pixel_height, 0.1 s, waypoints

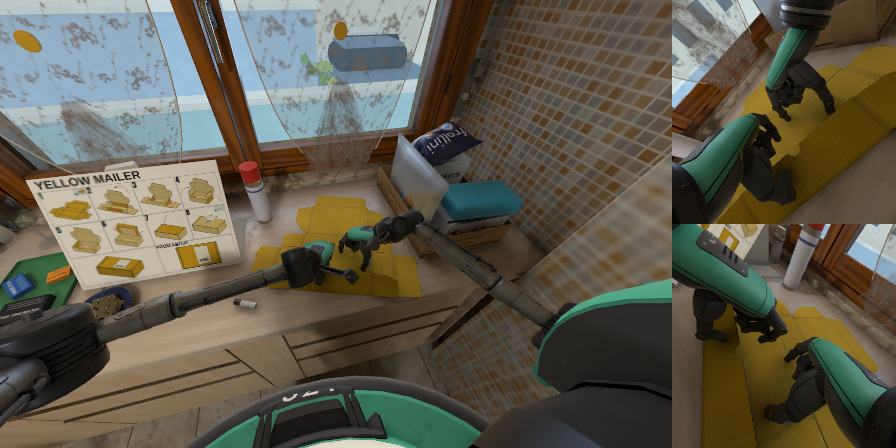R 49 564 381, -18 97 -18, -71 0 70, 50, tips 15 3 124, 15 92 126, 6 44 73, -10 41 64, -21 39 58. L -26 554 338, 3 100 7, -25 7 -97, 28, tips 12 -17 106, 16 -77 108, 6 -44 74, -10 -40 67, -21 -39 60. Base. Head -11 47. Camera 581, 0 73 68, 100 0 0

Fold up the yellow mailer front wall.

R351259014500500500499t499502500i501499500m500500500r501499499l501500499 L325269023501500500499t499500500i500500500m501500501r500500500l500500500 B500500500 E502499
